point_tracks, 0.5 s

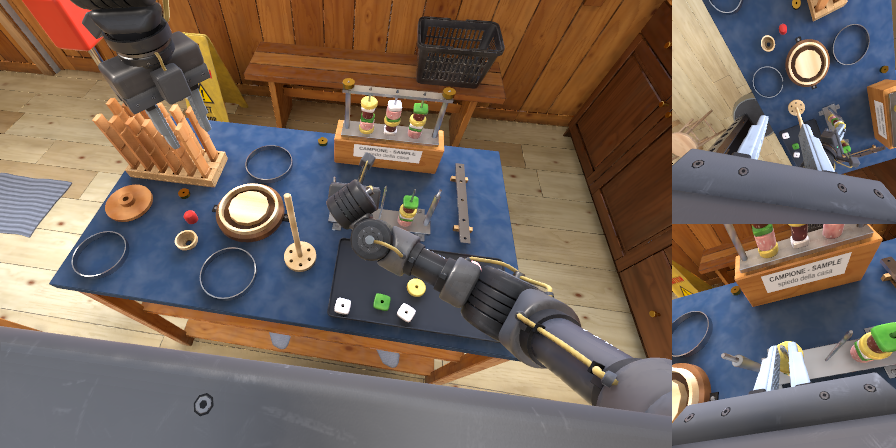R 51 -85 801, 10 -23 97, 99 13 -7, 13. L -227 -143 485, 0 53 85, 71 -59 37, 44. Base. Head 7 58. Camera 756, 0 -53 -85
0: (352.8, 196.7, 0.685)
1: (348.6, 188.6, 0.802)
2: (361.7, 190.2, 0.800)
10: (147.5, 52.1, 0.383)
11: (205.0, 119.6, 0.497)
12: (167.7, 139.9, 0.473)
base: (0.000, 0.000, 0.000)
head: (0.122, 1.012)

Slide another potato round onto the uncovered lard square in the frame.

0: (352.6, 203.2, 0.655)
1: (348.8, 194.9, 0.773)
2: (362.4, 196.6, 0.770)
10: (148.8, 51.5, 0.385)
11: (205.7, 119.0, 0.499)
12: (168.6, 139.1, 0.475)
head: (0.121, 1.012)
